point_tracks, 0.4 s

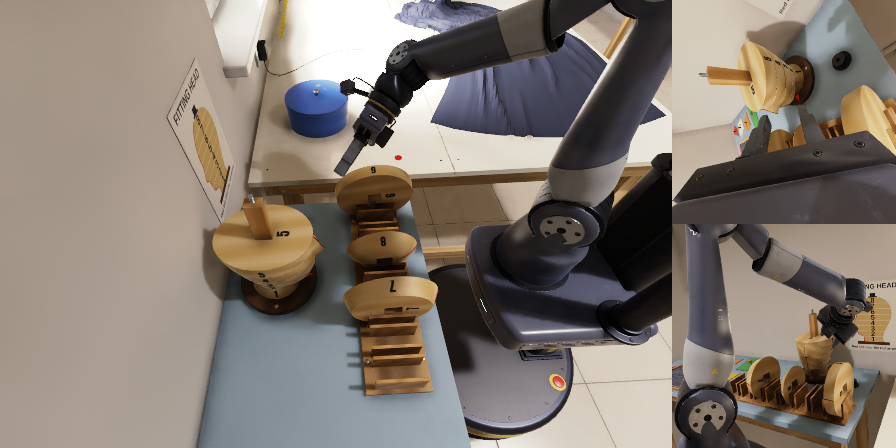R 12 -109 639, -55 81 20, 9 -18 98, 41. Base. Camera 627, -3 -61 -79
0: (376.0, 114.7, 0.615)
1: (340.0, 168.0, 0.609)
2: (342.2, 167.7, 0.668)
base: (0.000, 0.000, 0.000)

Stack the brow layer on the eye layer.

0: (396.6, 109.5, 0.603)
1: (360.4, 166.3, 0.624)
2: (359.7, 157.8, 0.678)
